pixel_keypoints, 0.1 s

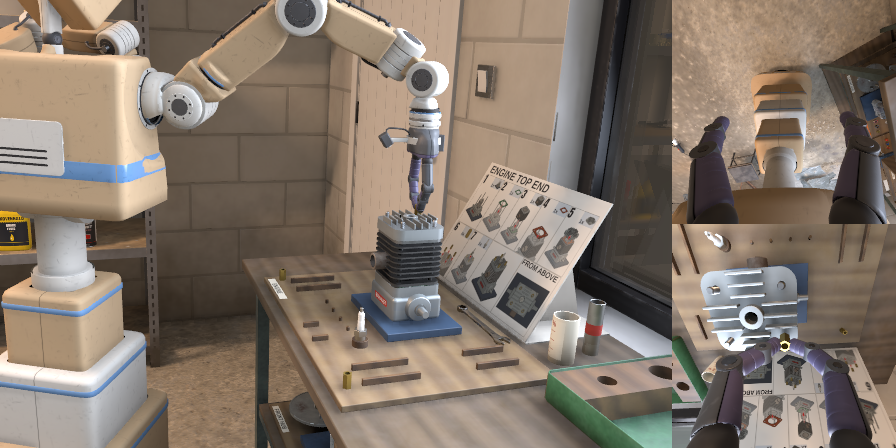R 160 -40 1275, -4 96 26, -20 -26 94, 6, tips 0 -11 145, 0 12 146. L -503 -143 1624, -4 96 26, 98 9 -15, 126, tips 0 75 146, 0 -74 147. Base. Camera 529, 4 -96 -27

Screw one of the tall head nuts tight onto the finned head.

R585376500581469503581465499t500528483i500460473 L295340500 B500500500
